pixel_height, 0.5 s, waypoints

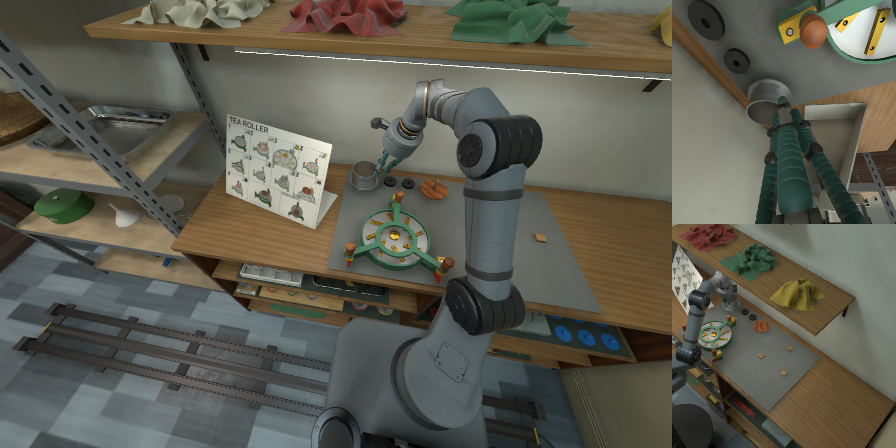R 154 529 619, -20 94 26, 13 29 -95, 20. Base. Camera 674, 0 81 59, 100 0 0

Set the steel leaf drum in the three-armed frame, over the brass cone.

R367168136468520480500 B500500500
